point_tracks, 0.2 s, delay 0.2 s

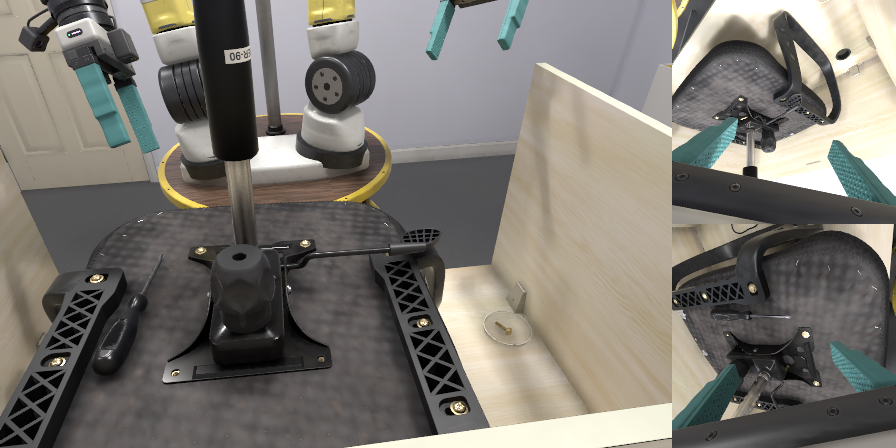R -273 -114 618, 35 93 12, -9 -10 99, 110. L 201 -275 698, -34 92 -17, 70 13 -70, 110. Camera 645, -2 -83 -56
0: (97.2, 52.7, 0.604)
1: (114.5, 134.5, 0.554)
2: (148.6, 142.7, 0.683)
10: (488.8, -21.7, 0.719)
11: (507.4, 36.7, 0.653)
12: (430.4, 49.1, 0.744)

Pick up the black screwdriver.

0: (102.5, 80.1, 0.576)
1: (138.5, 171.9, 0.545)
2: (95.5, 178.3, 0.632)
10: (488.8, -21.7, 0.719)
11: (507.4, 36.6, 0.653)
12: (430.4, 49.1, 0.744)
